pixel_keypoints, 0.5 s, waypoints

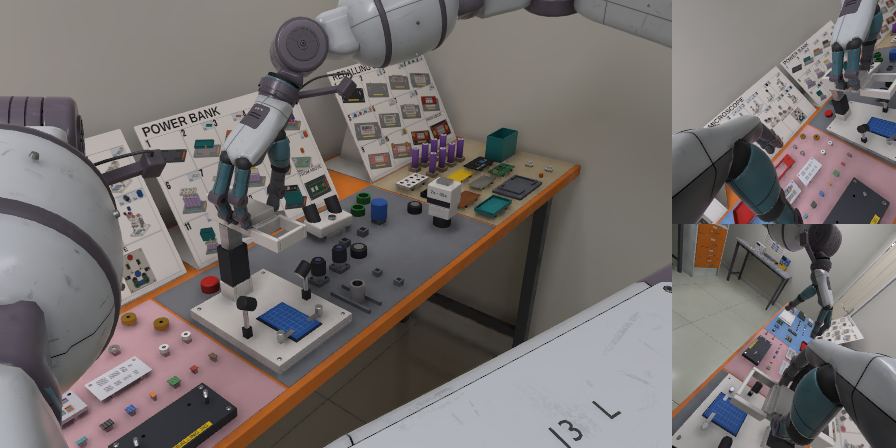R -122 -24 897, -3 87 50, -65 37 -67, 44, tips 21 26 153, 30 90 155, 6 91 155. L -290 79 682, 2 88 47, 48 40 -78, 119, tips 22 14 152, 30 -130 154, 6 -130 154. Base. Camera 608, -2 -88 -47

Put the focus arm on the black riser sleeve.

R419376504433474499410491510t501525494i499483496m500491497 L232461499 B500500500
